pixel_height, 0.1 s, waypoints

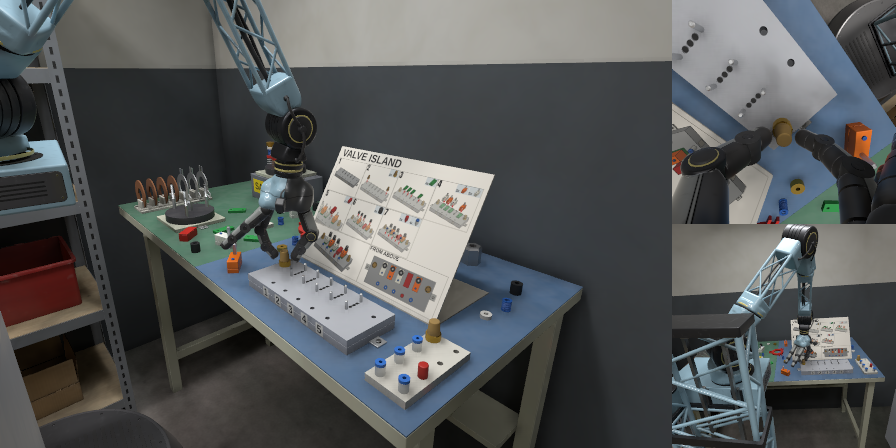R -117 377 850, -9 100 1, -99 -9 10, 27, tips 0 -27 176, 30 125 157, 0 24 178, -30 124 158. Base. Camera 443, 0 35 94, 100 0 0

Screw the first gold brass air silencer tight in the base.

R284250064500501500491t500506500i500500500m500495500r500501500 B500500500
